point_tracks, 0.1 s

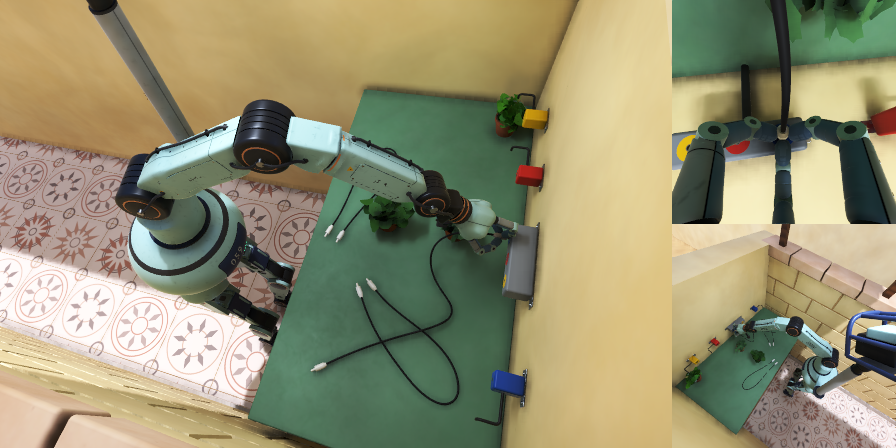R 395 28 943, 81 36 47, 48 -86 -16, 11, tips 0 -16 132, 13 6 132, -10 4 131. Base. Camera 1043, -15 -47 -87
0: (469.6, 216.3, 0.887)
1: (499.2, 240.7, 0.945)
2: (506.3, 229.3, 0.940)
3: (0.000, -0.016, 0.132)
4: (0.013, 0.006, 0.132)
5: (-0.010, 0.004, 0.131)
base: (0.000, 0.000, 0.000)

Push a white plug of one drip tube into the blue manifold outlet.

0: (471.0, 216.7, 0.886)
1: (501.9, 239.0, 0.943)
2: (506.5, 231.7, 0.940)
3: (0.000, -0.007, 0.126)
4: (0.002, -0.003, 0.123)
5: (-0.007, 0.003, 0.129)
